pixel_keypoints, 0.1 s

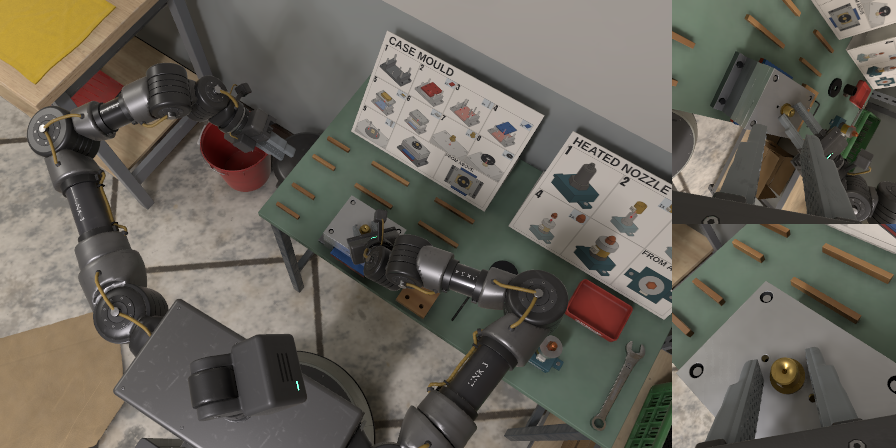R 69 12 1314, -16 -38 91, 97 -25 7, 34. L -113 -156 1214, 70 43 58, 67 -9 -74, 28. Base. Camera 1347, -2 -37 -93

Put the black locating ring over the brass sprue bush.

R541538492518510493540502493 L404348500 B500500500
